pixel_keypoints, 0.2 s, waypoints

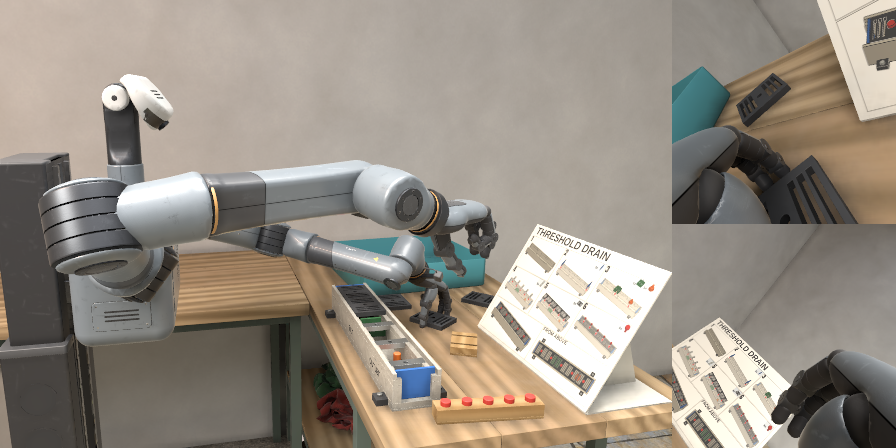R 206 52 864, 38 78 49, 68 -60 42, 31, tips 17 23 124, 26 71 124, 6 70 124, -13 40 66. L 257 243 1464, 1 97 23, -67 18 -73, 83, tips 17 4 123, 28 -95 125, 6 -96 124, -13 -41 66. Base. Camera 565, 0 -98 -21

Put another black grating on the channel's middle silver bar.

R609456501t500500500i499499500m500500500r500500500 L597572501586645504605630498t500492500i499506500m500507500r500500500 B500500500
